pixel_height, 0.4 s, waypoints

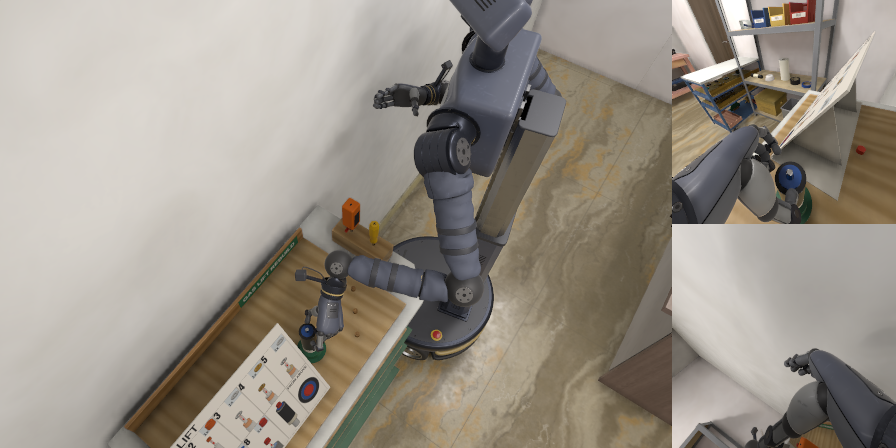R 151 1121 1059, -34 -28 -90, -91 -15 39, 96, tips 15 -12 123, 21 106 124, 4 106 125, -13 107 122, -28 104 102. L -103 1334 445, -48 87 -12, -23 0 97, 33, tips 16 -12 112, 16 -76 108, 6 -43 73, -10 -39 63, -22 -40 57. Camera 1500, -2 86 51, 100 2 0

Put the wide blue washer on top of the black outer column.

R396104379500500500500 L308330192500500499499t500497495i500500500m500500501r500500502l501501503
